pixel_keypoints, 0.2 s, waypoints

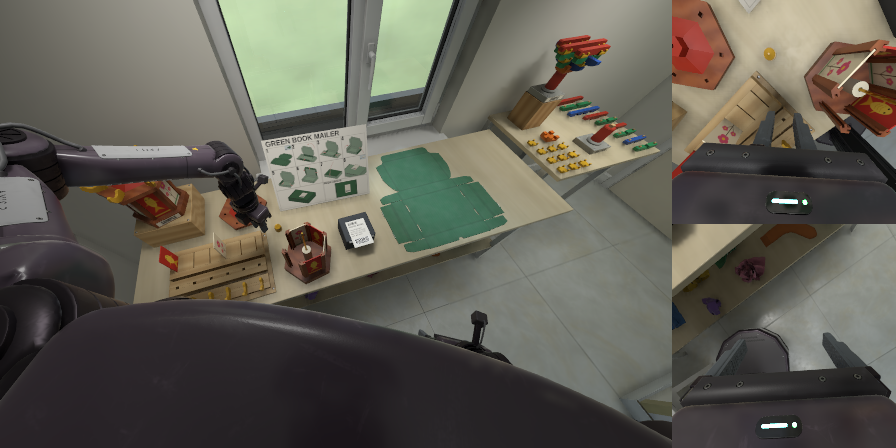R 293 314 606, 7 21 98, 97 19 -11, 110. L -253 8 749, 1 52 85, 86 43 -27, 26. Base. Camera 821, 0 -52 -85

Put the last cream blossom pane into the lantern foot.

R628696501 L393474498413508502401504494 B500500500
